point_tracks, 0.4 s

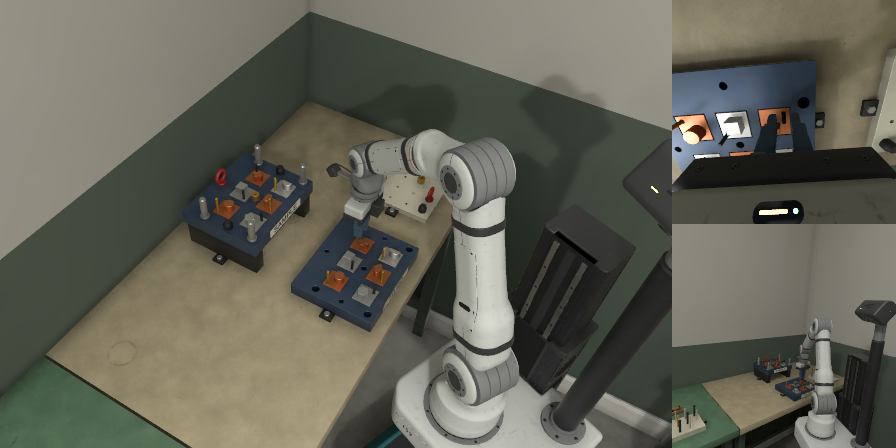R 60 12 1443, -4 67 74, 49 -63 60, 18. Base. Camera 1142, 4 -67 -74
0: (363.8, 192.7, 1.354)
1: (356.2, 233.1, 1.432)
2: (363.6, 223.1, 1.454)
base: (0.000, 0.000, 0.000)

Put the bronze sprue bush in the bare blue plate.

0: (364.0, 190.6, 1.349)
1: (356.4, 231.3, 1.427)
2: (363.8, 221.3, 1.450)
